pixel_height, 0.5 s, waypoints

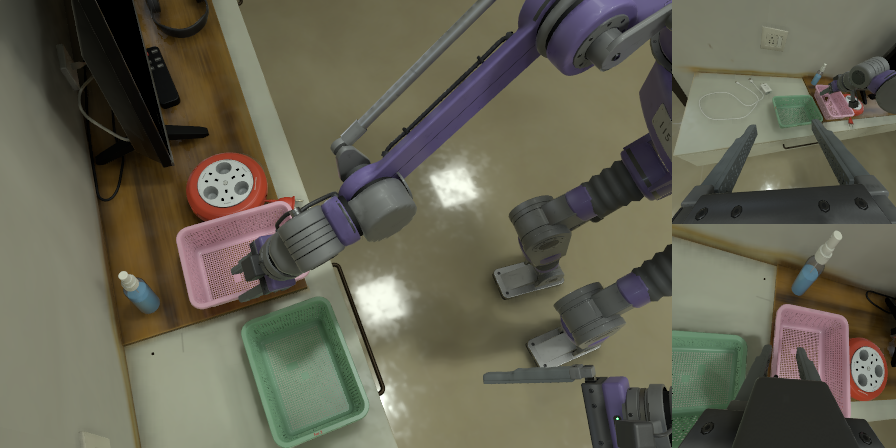R -154 878 328, -52 85 6, -30 -24 92, 36. L 193 682 89, -80 59 9, -14 -33 93, 80. Camera 980, 0 89 45, 100 0 0

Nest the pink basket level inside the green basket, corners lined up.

R256285087500500500500
